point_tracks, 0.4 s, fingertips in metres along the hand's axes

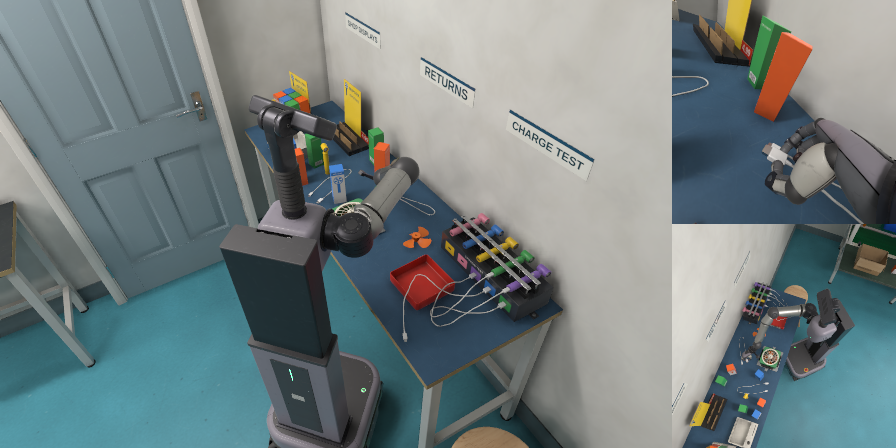R 181 -142 1894, -22 53 82, 60 -59 54, 5, tips 15 26 90, 15 50 92, 6 37 54, -8 35 49. Base. Camera 1260, -9 -72 -69
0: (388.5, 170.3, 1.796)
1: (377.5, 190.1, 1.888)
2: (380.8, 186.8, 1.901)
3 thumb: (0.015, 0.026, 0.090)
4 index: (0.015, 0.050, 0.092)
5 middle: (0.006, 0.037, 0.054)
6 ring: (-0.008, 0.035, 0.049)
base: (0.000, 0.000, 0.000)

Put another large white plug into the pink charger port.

0: (392.2, 156.3, 1.724)
1: (382.6, 174.7, 1.827)
2: (386.6, 172.7, 1.834)
3 thumb: (0.016, 0.038, 0.085)
4 index: (0.017, 0.038, 0.086)
5 middle: (0.006, 0.037, 0.053)
6 ring: (-0.008, 0.035, 0.048)
